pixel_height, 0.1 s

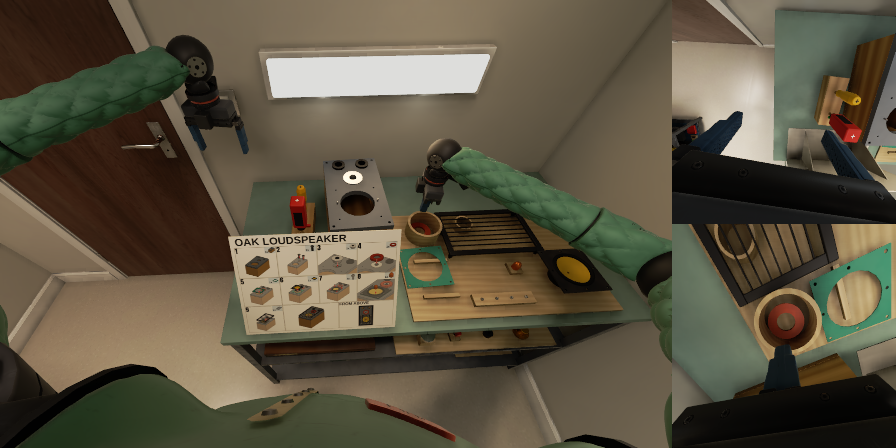R 289 645 590, 0 100 0, -14 0 -99, 0. L -303 424 610, 0 100 0, 99 0 -13, 110. Base. Camera 780, 0 78 63, 100 0 0

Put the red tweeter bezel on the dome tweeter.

R426213109500501500500 L223146356 B500500500
